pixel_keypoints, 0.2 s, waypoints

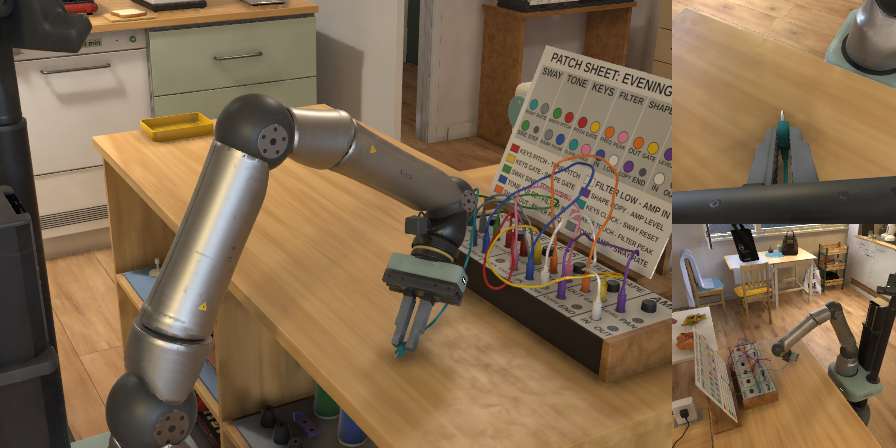R 99 166 1292, -33 89 -31, -89 -18 42, 11. Base. Camera 677, 0 -92 -39

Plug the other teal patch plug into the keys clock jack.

R594521487576639491563634488 B500500500
